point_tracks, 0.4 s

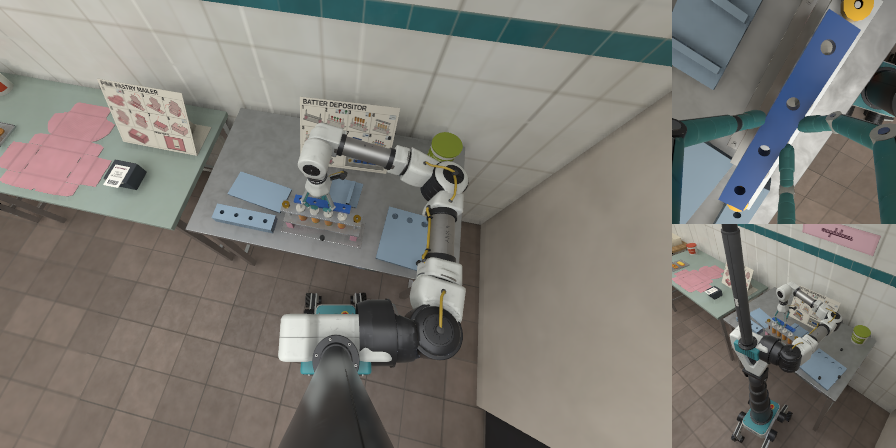R -53 -69 962, 1 35 94, -23 91 -34, 31, tips 0 -26 199, 15 12 198, -16 12 198. Base. Head 0 69. Camera 1097, 0 -36 -93
0: (318.3, 188.7, 0.850)
1: (322.1, 198.0, 0.971)
2: (318.7, 210.3, 0.954)
3: (0.000, -0.026, 0.199)
4: (0.015, 0.012, 0.198)
5: (-0.016, 0.012, 0.198)
base: (0.000, 0.000, 0.000)
head: (0.000, 1.198)

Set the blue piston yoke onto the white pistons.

0: (314.6, 199.0, 0.842)
1: (318.4, 208.9, 0.961)
2: (316.0, 217.7, 0.948)
3: (0.000, -0.015, 0.197)
4: (0.009, 0.005, 0.196)
5: (-0.010, 0.005, 0.196)
